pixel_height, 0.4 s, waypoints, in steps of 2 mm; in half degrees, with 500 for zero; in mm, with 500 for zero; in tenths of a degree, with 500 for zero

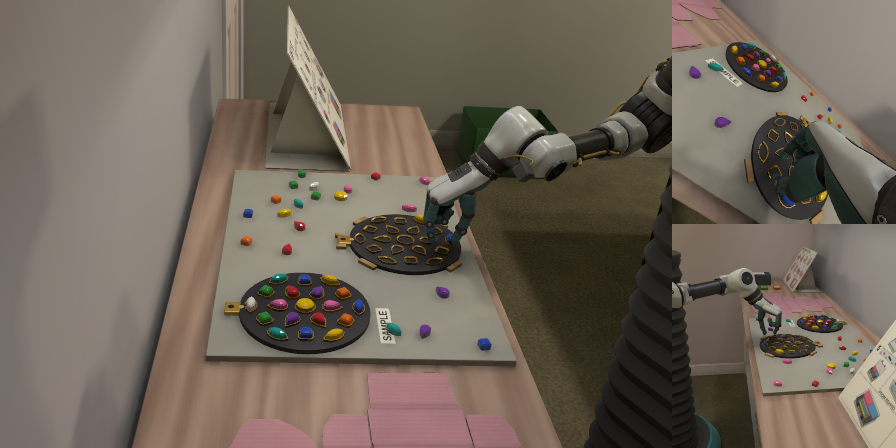R 237 652 1150, 0 100 0, -99 0 -11, 12, tips 15 28 125, 15 66 126, 7 43 74, -10 40 66, -21 40 59. Base. Camera 1510, 3 49 87, 100 -6 0

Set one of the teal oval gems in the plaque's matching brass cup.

R414274430500449500501t500500500i500501500m500500500r500500500l500500500 B500500500
